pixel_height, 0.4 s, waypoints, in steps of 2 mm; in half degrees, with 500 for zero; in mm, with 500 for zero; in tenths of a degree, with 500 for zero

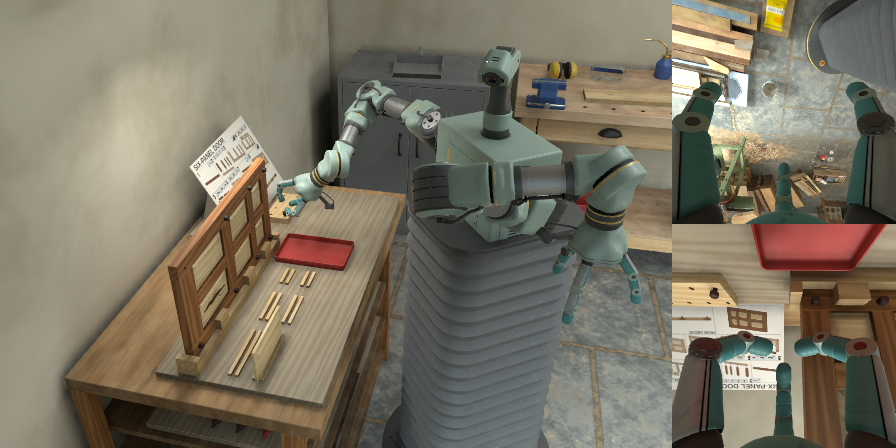R -184 1029 1744, -69 70 19, -56 -35 -75, 27, tips 0 -22 132, 19 11 132, -19 10 132. L 427 729 909, 0 100 0, -35 0 94, 142, tips 0 82 147, 71 -41 147, -71 -41 147. Base. Camera 2012, -1 53 85, 100 3 0

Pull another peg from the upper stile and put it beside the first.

R265211526509500540501i500500500m499500499 L586292641500500500500 B500500500
